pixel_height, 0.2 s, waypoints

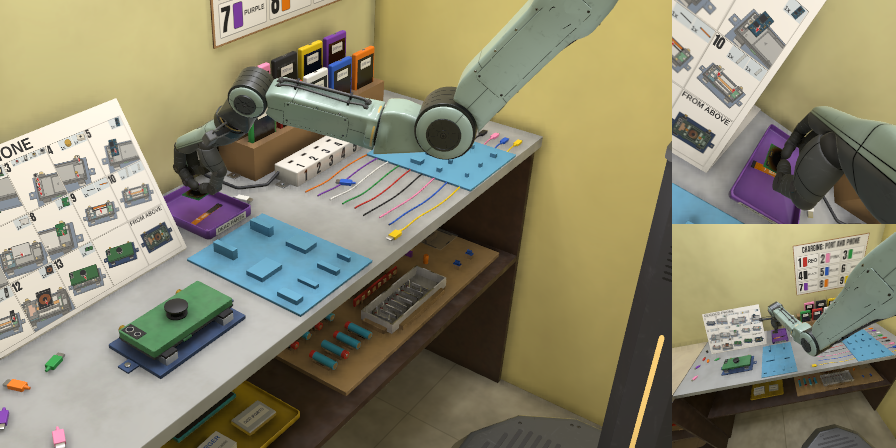R -253 806 1424, -2 100 -2, -79 0 61, 0, tips 22 44 128, 25 66 130, 8 54 76, -13 52 67. Camera 874, 1 52 85, 100 -1 0

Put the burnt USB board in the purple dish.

R193184059500498501500t501505497i501496498m500500500r500500500
